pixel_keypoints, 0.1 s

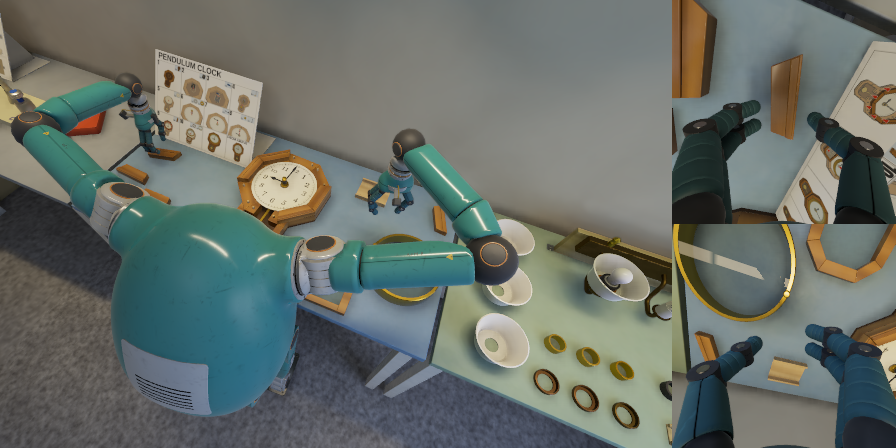R 145 -45 903, -8 57 82, -100 -9 -4, 47, tips 0 -33 146, 12 31 147, -12 32 147. L -658 -298 1173, -8 56 83, 13 -81 56, 52, tips 0 35 146, 12 -34 146, -12 -34 146. Base. Camera 907, 7 -56 -82

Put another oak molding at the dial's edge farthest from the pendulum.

R559433500562477501536474500t500499500i500501500m500500500 L309339503328369505317392500t500500500i500499500m500499500 B500500500
